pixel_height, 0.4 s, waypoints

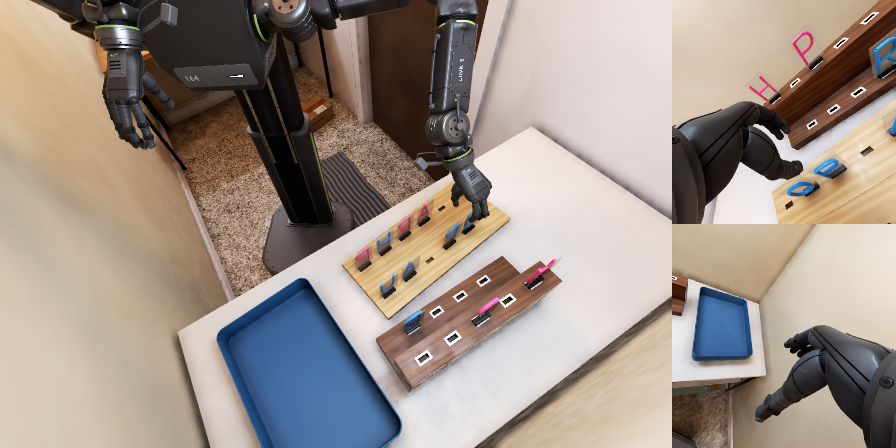R -362 348 459, 0 100 0, -12 0 -99, 81, tips 13 -10 103, 18 89 104, 3 90 105, -11 90 102, -24 88 86. L 213 670 439, 2 100 -4, -57 5 82, 40, tips 13 -13 104, 20 -66 105, 6 -65 105, -8 -33 55, -18 -33 49. Base. Camera 865, -12 84 53, 99 14 0

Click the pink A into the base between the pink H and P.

R158122516500500500500 L426197136504497503500t500500500i500500500m500500500r500500499l501500501 B500500500
